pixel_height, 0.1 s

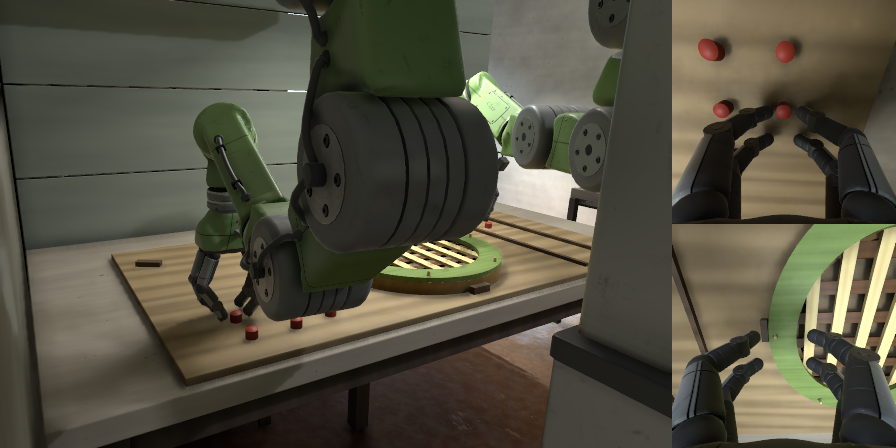R 293 256 1078, 0 100 0, -85 0 -52, 52, tips 18 -34 146, 18 34 147, -18 35 146, -18 -34 147. L -151 319 719, 0 100 0, -85 0 -52, 24, tips 19 20 147, 18 -20 147, -18 -20 147, -18 20 147. Base. Camera 350, 1 25 97, 100 -3 0

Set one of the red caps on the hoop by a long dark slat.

R467214094500500500501t500500500i500501500m500500500r500500500 L230305030500500500501t500500500i500500500m500500500r500500500 B500500500
